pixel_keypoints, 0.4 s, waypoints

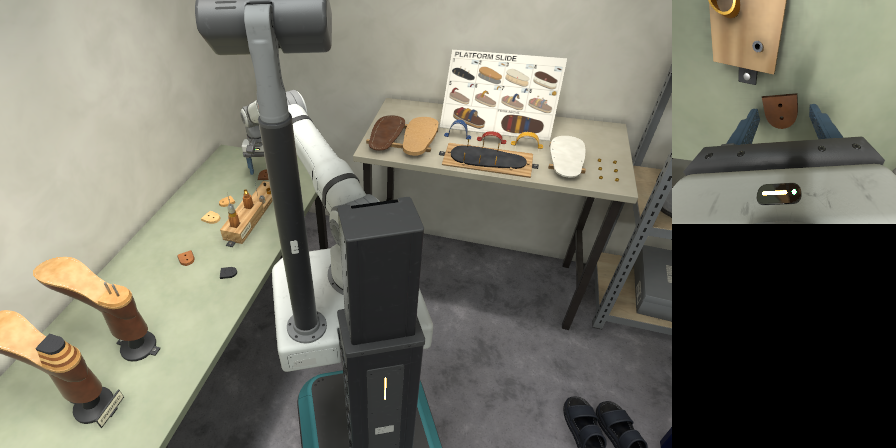R -265 -195 1785, 5 76 65, -100 1 6, 72. Base. Camera 1037, -5 -75 -66

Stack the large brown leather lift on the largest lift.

R424377498441419498416419498 B500500500
